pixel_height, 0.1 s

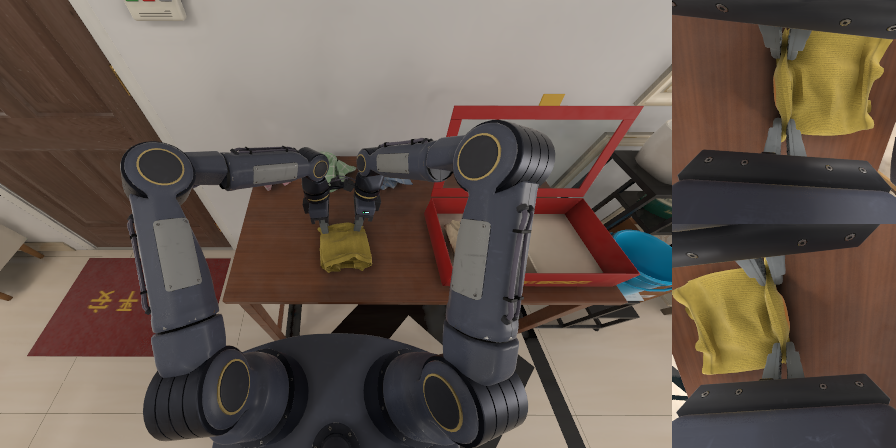R 66 631 445, -13 98 -17, 0 17 98, 7. L -33 632 437, 12 98 -17, 0 -17 -99, 7. Base. Head 0 54. Camera 650, 0 81 58, 100 0 0

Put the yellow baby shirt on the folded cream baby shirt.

R356225022501500500497 L324227022501500500498 B500500500 E500500
